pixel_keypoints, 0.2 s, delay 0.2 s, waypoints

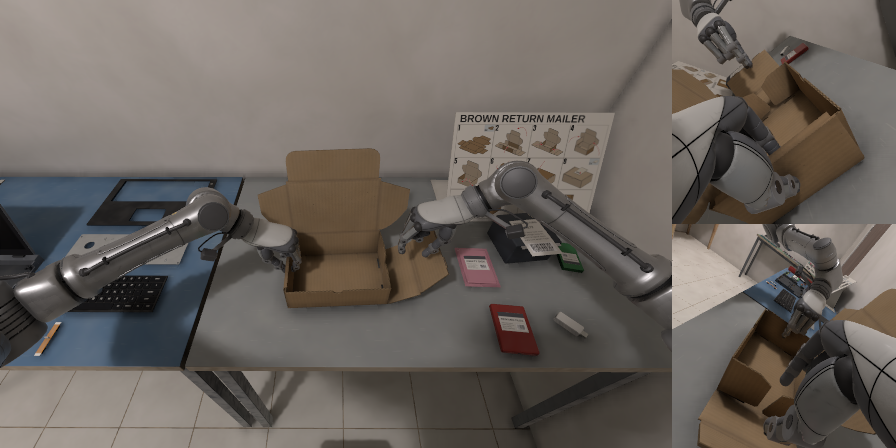R 173 59 672, -23 69 69, -97 -17 -16, 24, tips 14 23 135, 16 78 135, 6 47 79, -11 43 71. L -111 104 728, 18 67 72, -98 12 14, 0, tips 17 -39 133, 18 -59 133, 7 -49 66, -11 -47 60. Base. Head 0 47. Camera 659, 0 -68 -73

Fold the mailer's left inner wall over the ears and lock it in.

R628477493607537496591532497t500500500i500500500m500500500r500500500 L438518508449566507457566508t502476491i503517492m500501501r500500500 B500500500 E498500
